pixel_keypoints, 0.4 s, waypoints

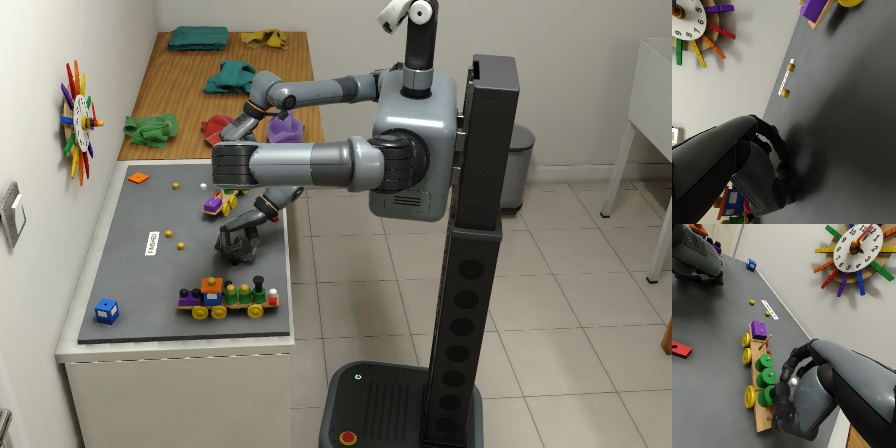R -263 -163 1991, -3 83 56, -85 28 -45, 8, tips 17 28 108, 25 61 109, 6 45 64, -14 43 56. L -241 90 1746, -11 99 4, 99 10 12, 4, tips 17 -30 108, 25 -57 109, 6 -44 66, -13 -41 59. Base. Camera 1073, 3 -83 -55

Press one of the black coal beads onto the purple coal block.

R400349500406408499399411501t501506498i499492495m500500500r500499500 L395472480396547492389546493t501496499i500504498m500500500r500500500 B500500500
